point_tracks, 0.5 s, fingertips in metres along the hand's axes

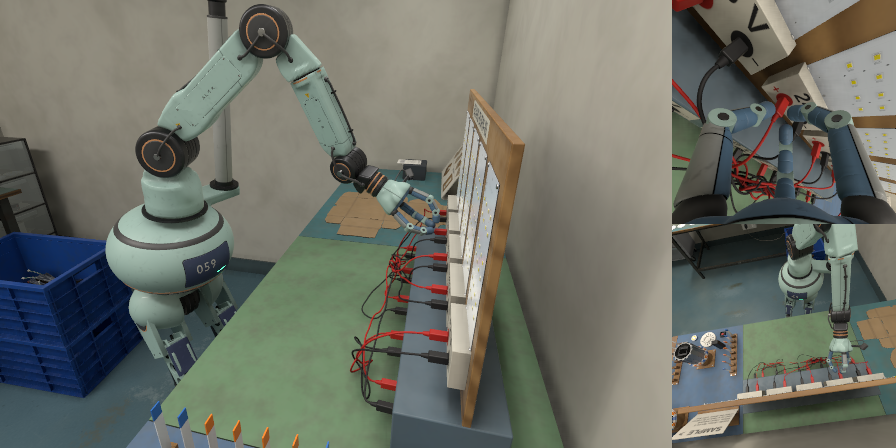R 234 -1 929, 81 59 -9, -8 -4 -100, 20, tips 0 -20 146, 11 7 143, -17 13 146. Base. Camera 556, -1 -92 -40
0: (390.6, 194.1, 0.940)
1: (429.4, 222.8, 0.949)
2: (432.2, 222.1, 0.909)
3 thumb: (0.000, -0.020, 0.146)
4 index: (0.011, 0.007, 0.143)
5 middle: (-0.017, 0.013, 0.146)
base: (0.000, 0.000, 0.000)

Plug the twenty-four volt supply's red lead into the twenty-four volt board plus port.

0: (356.7, 167.1, 0.944)
1: (392.6, 199.6, 0.965)
2: (394.0, 197.8, 0.905)
3 thumb: (0.000, -0.028, 0.147)
4 index: (0.024, 0.014, 0.147)
5 middle: (-0.025, 0.014, 0.146)
